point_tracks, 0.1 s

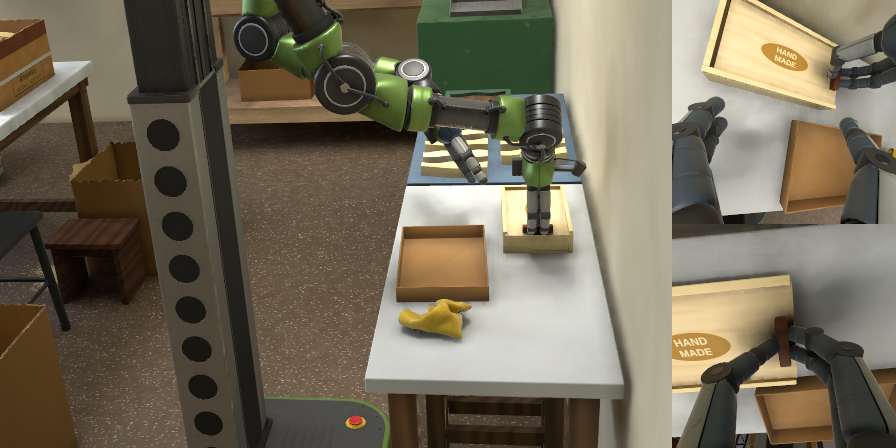R 376 1 1778, 8 91 41, -13 42 -90, 7, tips 0 -13 144, 12 11 146, -12 11 146. L 279 -95 1876, 56 83 5, -5 10 -99, 121, tips 0 70 146, 12 -69 147, -12 -69 147. Base. Camera 826, -7 -91 -42
0: (536.8, 163.5, 1.729)
1: (536.0, 220.7, 1.790)
2: (536.8, 226.6, 1.766)
3: (0.000, -0.013, 0.144)
4: (0.012, 0.011, 0.146)
5: (-0.012, 0.011, 0.146)
10: (443.2, 123.7, 1.870)
11: (480.4, 176.4, 1.806)
12: (473.3, 173.1, 1.946)
13: (0.000, 0.070, 0.146)
14: (0.012, -0.069, 0.147)
15: (-0.012, -0.069, 0.147)
base: (0.000, 0.000, 0.000)

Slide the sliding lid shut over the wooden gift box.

0: (536.6, 162.3, 1.733)
1: (536.0, 220.0, 1.792)
2: (536.6, 224.5, 1.774)
3: (0.000, 0.013, 0.131)
4: (0.012, -0.011, 0.135)
5: (-0.012, -0.012, 0.134)
10: (443.2, 123.8, 1.869)
11: (480.4, 176.4, 1.805)
12: (473.3, 173.1, 1.946)
13: (0.000, 0.070, 0.145)
15: (-0.012, -0.069, 0.146)
